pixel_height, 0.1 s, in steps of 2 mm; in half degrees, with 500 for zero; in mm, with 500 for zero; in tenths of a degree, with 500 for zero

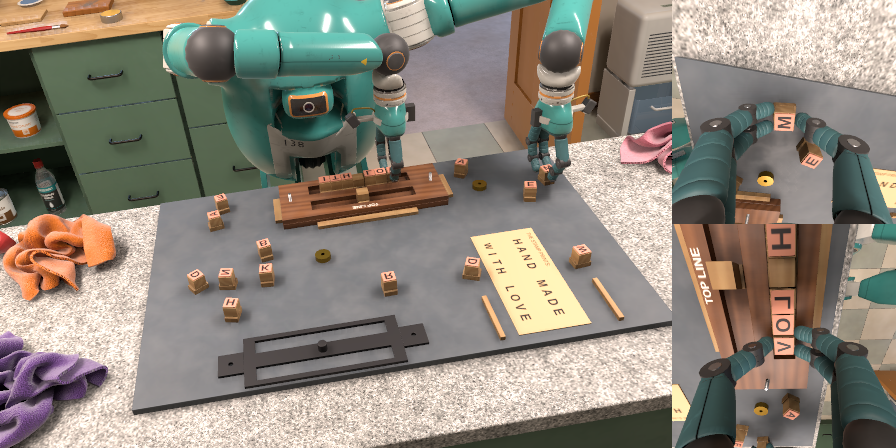R 49 690 1095, -1 100 0, -17 0 99, 21, tips 0 -20 145, 12 19 146, -12 18 146. L 345 703 1078, 0 100 -1, 26 -1 -97, 22, tips 0 20 145, 12 -18 146, -12 -19 146. Base. Camera 1605, -5 60 80, 100 9 0

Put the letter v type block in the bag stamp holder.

R391166460500500500507t500497500i500504500m500504500 L547165453500500500482t500496500i500504500m500504500 B500500500
